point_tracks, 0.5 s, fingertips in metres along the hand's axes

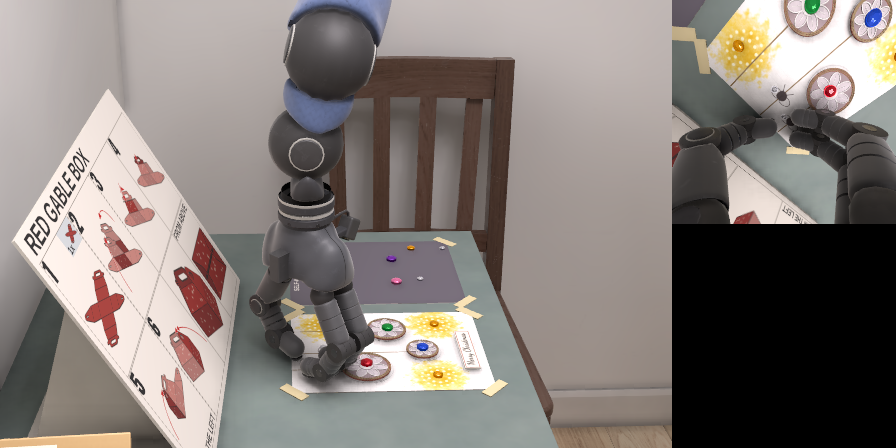R -33 155 1135, -1 91 42, 74 29 -60, 15, tips 0 -20 159, 15 17 160, -15 18 160. Base. Camera 1426, 1 -91 -42
0: (305.6, 266.0, 1.084)
1: (295.0, 354.5, 1.145)
2: (317.3, 365.9, 1.124)
3 thumb: (0.000, -0.020, 0.159)
4 index: (0.015, 0.017, 0.160)
5 middle: (-0.015, 0.018, 0.160)
base: (0.000, 0.000, 0.000)

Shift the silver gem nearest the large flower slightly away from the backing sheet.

0: (306.1, 270.6, 1.087)
1: (295.7, 358.6, 1.148)
2: (317.8, 370.0, 1.127)
3 thumb: (0.000, -0.019, 0.158)
4 index: (0.015, 0.019, 0.161)
